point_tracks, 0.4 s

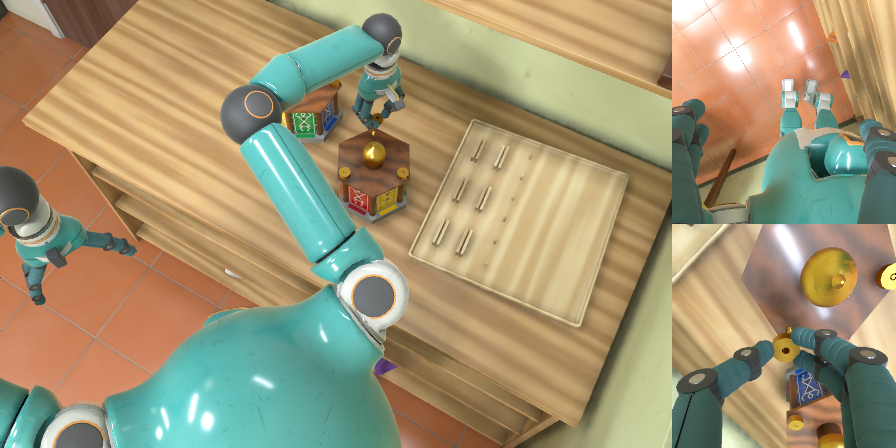R 88 -224 1301, 4 45 89, -86 46 -20, 14, tips 0 -17 145, 12 14 146, -12 15 147. L -392 72 967, 3 45 89, 88 -43 19, 126, tips 0 75 145, 12 -74 147, -12 -74 147. Base. Camera 1257, -3 -45 -89
0: (378.8, 77.0, 1.194)
1: (384.5, 111.6, 1.304)
2: (370.6, 118.6, 1.298)
3: (0.000, -0.017, 0.145)
4: (0.012, 0.014, 0.146)
5: (-0.012, 0.015, 0.147)
10: (47.2, 235.9, 0.860)
11: (126.2, 248.6, 0.981)
12: (35.6, 290.8, 0.954)
13: (0.000, 0.075, 0.145)
14: (0.012, -0.074, 0.147)
15: (-0.012, -0.074, 0.147)
base: (0.000, 0.000, 0.000)

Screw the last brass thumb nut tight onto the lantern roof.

0: (372.7, 80.3, 1.218)
1: (375.3, 114.8, 1.327)
2: (367.7, 119.6, 1.323)
3: (0.000, -0.004, 0.140)
4: (0.012, 0.006, 0.143)
5: (-0.012, 0.001, 0.142)
10: (46.7, 235.5, 0.859)
11: (125.8, 248.2, 0.980)
12: (35.0, 290.5, 0.952)
